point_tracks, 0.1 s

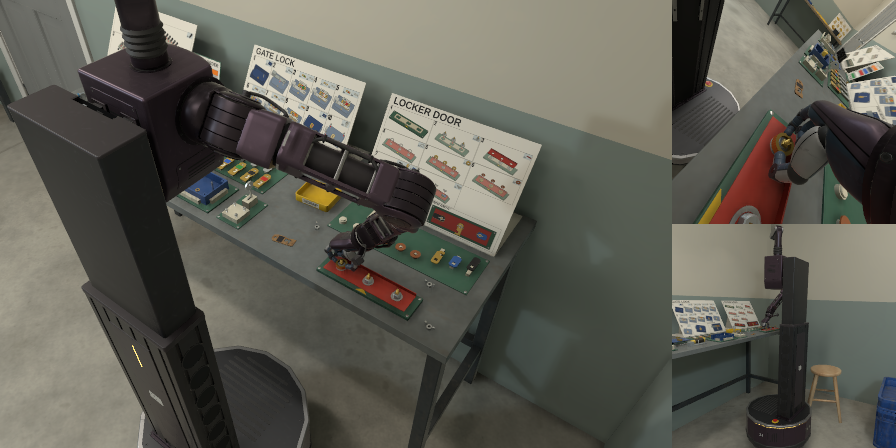R 14 103 1327, 0 73 68, -80 -41 44, 14, tips 13 21 91, 14 57 92, 5 38 52, -8 36 47, -18 35 42. Base. Camera 1803, 0 -73 -68
0: (341.2, 229.3, 1.246)
1: (346.1, 267.5, 1.320)
2: (335.2, 261.3, 1.335)
3: (0.013, 0.021, 0.091)
4: (0.014, 0.057, 0.092)
5: (0.005, 0.038, 0.052)
6: (-0.008, 0.036, 0.047)
7: (-0.018, 0.035, 0.042)
base: (0.000, 0.000, 0.000)

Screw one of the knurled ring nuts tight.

0: (341.2, 229.9, 1.245)
1: (342.0, 267.7, 1.320)
2: (339.0, 262.2, 1.334)
3: (0.015, 0.026, 0.088)
4: (0.016, 0.049, 0.089)
6: (-0.009, 0.035, 0.047)
